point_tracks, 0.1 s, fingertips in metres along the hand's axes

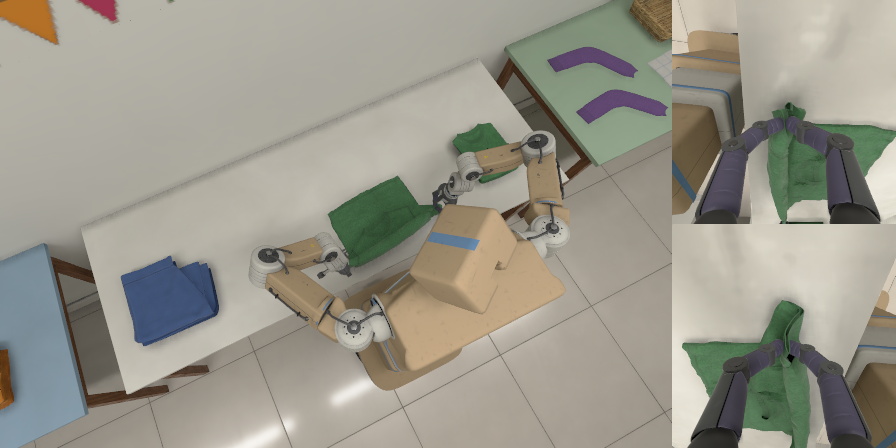R 392 -71 1544, -11 29 95, 42 88 -22, 0, tips 0 -7 147, 0 8 148. L 29 158 1474, 15 21 97, -58 -77 26, 0, tips 0 10 144, 0 -7 144. Base. Camera 1512, -2 -33 -94
0: (447.5, 193.5, 1.430)
1: (434.5, 202.4, 1.546)
2: (437.0, 206.9, 1.542)
3 thumb: (0.000, -0.007, 0.147)
4 index: (0.000, 0.008, 0.148)
10: (338.4, 261.8, 1.358)
11: (341.3, 263.4, 1.476)
12: (344.4, 267.7, 1.471)
13 thumb: (0.000, 0.010, 0.144)
14 index: (0.000, -0.007, 0.144)
base: (0.000, 0.000, 0.000)

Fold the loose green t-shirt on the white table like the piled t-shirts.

0: (447.3, 193.9, 1.431)
1: (434.3, 202.6, 1.548)
2: (436.8, 207.2, 1.543)
3 thumb: (0.000, -0.019, 0.145)
4 index: (0.000, 0.016, 0.145)
10: (338.5, 261.9, 1.359)
11: (340.8, 262.5, 1.478)
12: (345.2, 268.5, 1.471)
13 thumb: (0.000, 0.021, 0.145)
14 index: (0.000, -0.018, 0.145)
